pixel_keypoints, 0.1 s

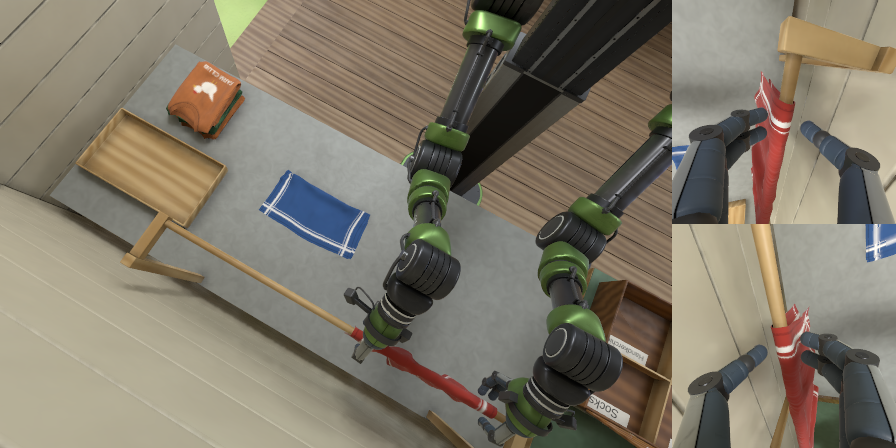R 61 224 687, -20 47 86, 52 -69 50, 36, tips 0 -27 145, 12 26 147, -12 26 147. L 294 356 666, -19 47 86, -39 77 -51, 36, tips 0 27 145, 12 -26 147, -12 -26 146. Base. Camera 1157, 5 -24 -97

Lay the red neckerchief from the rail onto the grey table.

R546647518520685516534650515t500500500i500500500m500500500 L685770521643796516647748519t500500500i500500500m500500500 B500500500
